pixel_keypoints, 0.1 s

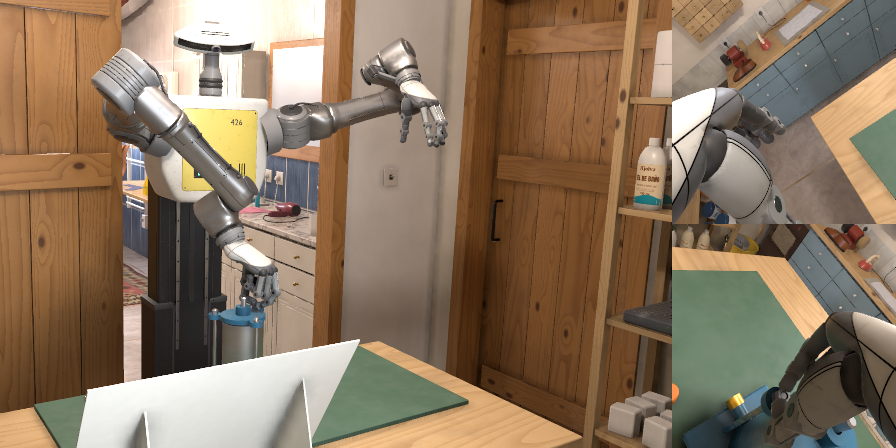R -173 181 1584, -5 99 15, 90 11 -43, 1, tips 18 38 122, 19 63 123, 7 49 68, -12 47 60. L 199 -209 1769, -4 99 16, -56 -16 81, 104, tips 9 10 133, 25 -112 135, 7 -113 135, -11 -113 131. Base. Camera 626, 4 -99 -16

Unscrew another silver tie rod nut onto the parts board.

R423541499418619499424620501t500509497i501493496m500499501r500500500 L582299500 B500500500
